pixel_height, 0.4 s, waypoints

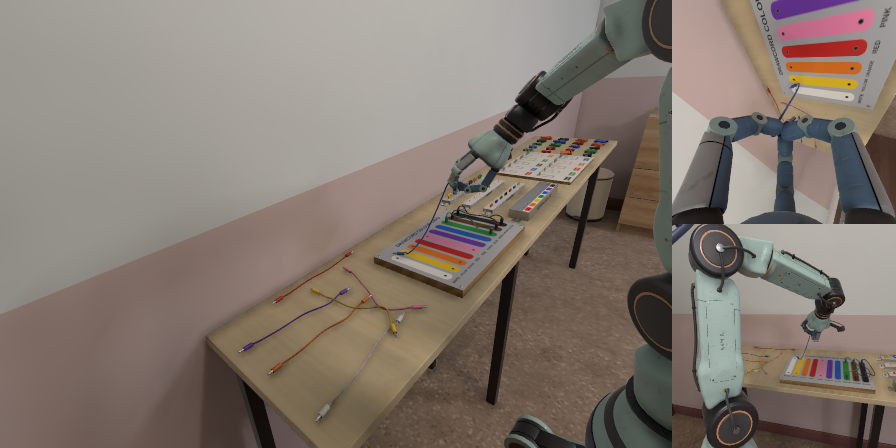R 259 292 779, -61 77 16, 2 22 -98, 2, tips 0 -10 134, 4 3 129, -9 7 134. Base. Camera 495, -4 42 91, 100 9 0

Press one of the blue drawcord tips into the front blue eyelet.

R489202125500500500498t500508494i497497498m510491491 B500500500
